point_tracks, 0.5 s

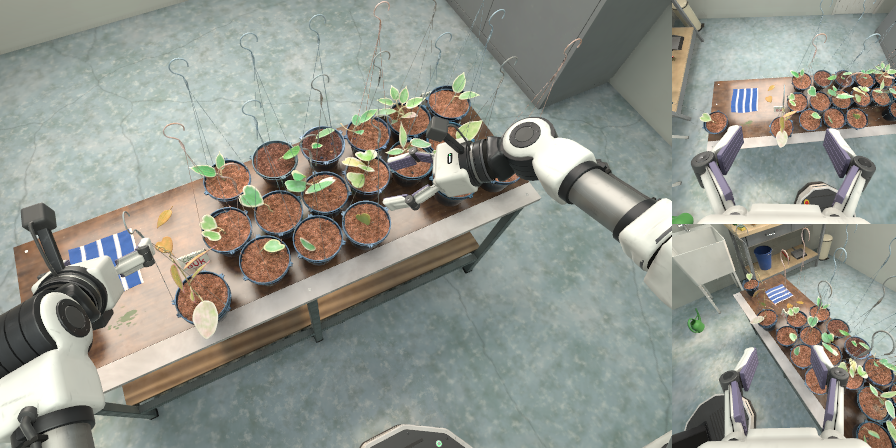R 97 -68 721, -80 16 59, 15 -89 44, 67. L -314 46 596, -20 -27 94, 95 -27 13, 96. Camera 1891, 0 -44 -90
0: (462.5, 165.1, 0.650)
1: (390.7, 204.7, 0.702)
2: (395.2, 160.6, 0.740)
10: (76.4, 292.3, 0.483)
11: (150.0, 244.2, 0.603)
12: (64.3, 268.0, 0.588)

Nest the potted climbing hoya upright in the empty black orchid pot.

0: (461.5, 156.6, 0.682)
1: (391.4, 176.5, 0.754)
2: (410.7, 143.4, 0.785)
10: (76.1, 292.6, 0.482)
11: (149.8, 244.4, 0.603)
12: (64.0, 268.2, 0.588)
